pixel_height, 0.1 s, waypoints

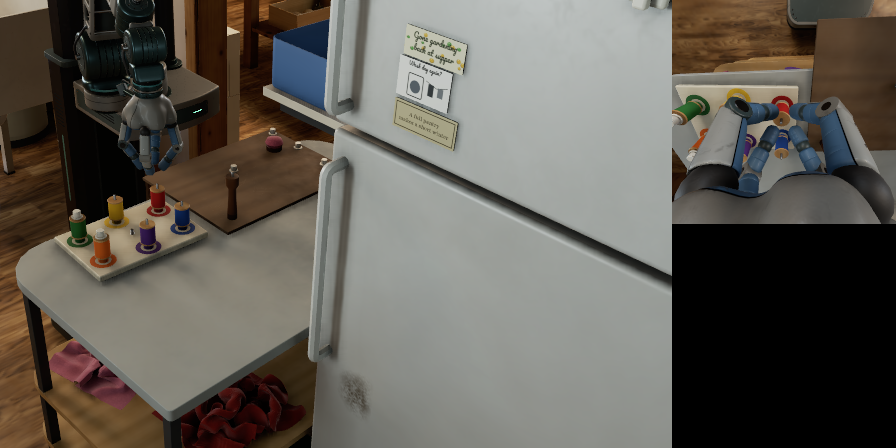R -336 865 1556, 0 100 -1, 100 0 -1, 26, tips 0 -23 157, 23 0 158, 0 23 157, -23 0 158. Camera 988, 4 54 84, 100 -7 0

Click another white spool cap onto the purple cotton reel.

R203145110501502500501t500499501i500500500m500500500r500500500
